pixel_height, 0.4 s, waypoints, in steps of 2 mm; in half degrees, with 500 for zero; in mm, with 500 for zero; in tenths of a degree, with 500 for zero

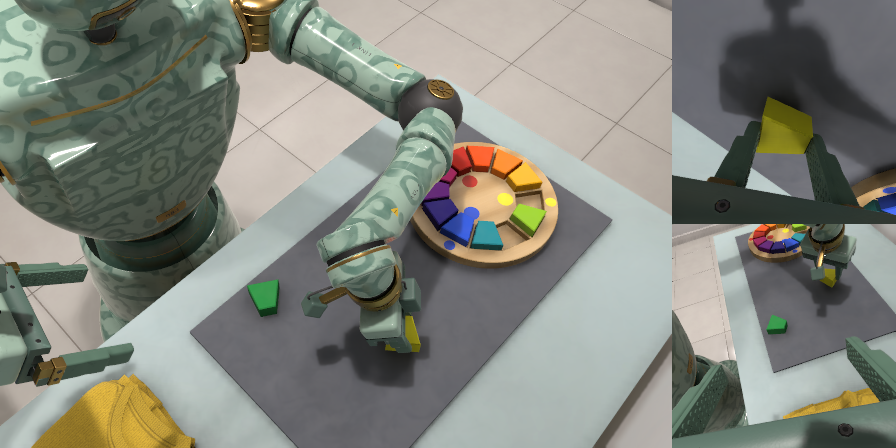R -256 588 282, 64 63 43, 59 -5 -80, 110. L 94 787 353, 34 94 -2, 6 0 100, 43. Base. Camera 1600, 0 83 56, 100 0 0

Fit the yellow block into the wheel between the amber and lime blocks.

R095311506 L425292431500467500492 B500500500
